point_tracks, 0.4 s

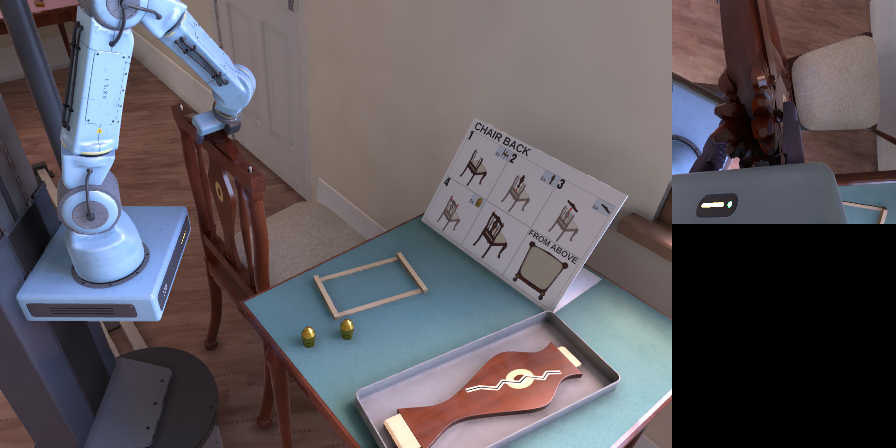R -285 -230 1373, -33 35 88, 81 -38 45, 54. Base. Camera 1645, 0 -78 -62
0: (228.1, 104.2, 1.268)
1: (207.1, 135.0, 1.357)
2: (233.7, 125.9, 1.390)
base: (0.000, 0.000, 0.000)

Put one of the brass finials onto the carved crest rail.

0: (231.9, 98.9, 1.257)
1: (208.2, 131.1, 1.342)
2: (239.5, 120.5, 1.381)
